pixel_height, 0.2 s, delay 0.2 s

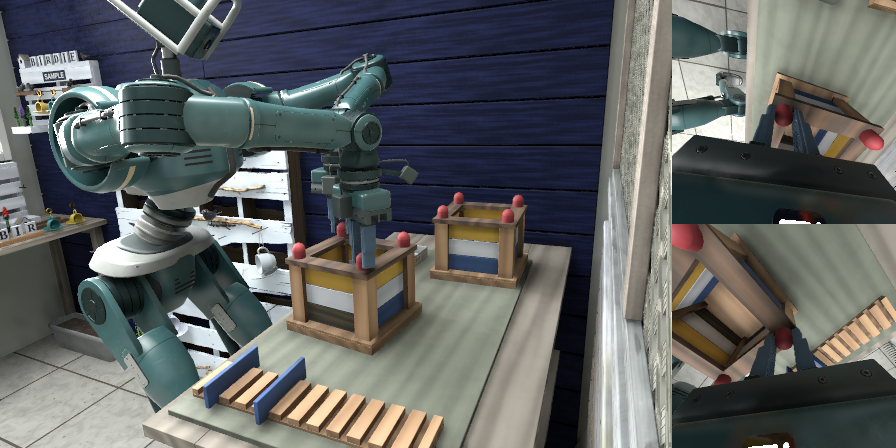R 30 276 776, 0 100 0, 46 0 -89, 24. L -3 277 974, 0 100 0, 86 0 -51, 24. Base. Camera 451, -2 27 96, 100 6 0

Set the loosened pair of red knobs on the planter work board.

R363257174500502500510 L342226173500501500515 B500500500
